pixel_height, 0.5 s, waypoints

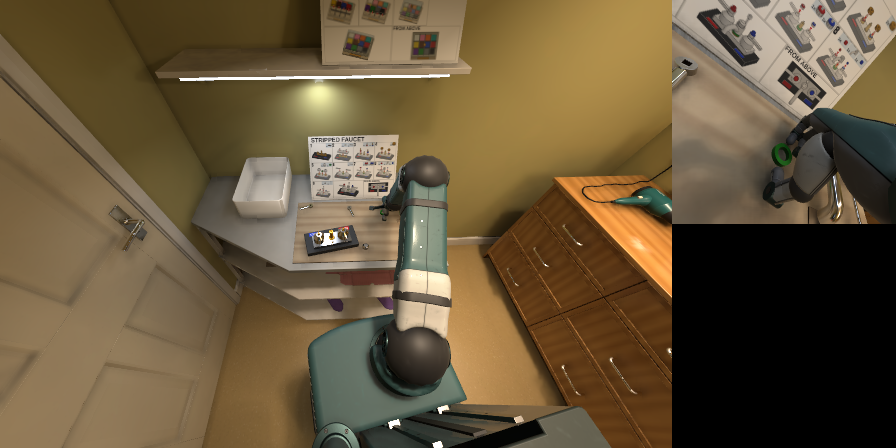R 231 817 712, 1 100 0, 15 -1 99, 25, tips 16 19 106, 16 75 107, 6 44 75. Base. Head -12 52. Camera 821, 0 78 62, 100 0 0

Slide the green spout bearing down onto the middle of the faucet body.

R383213001500500500493t501504500i500494500m500500500
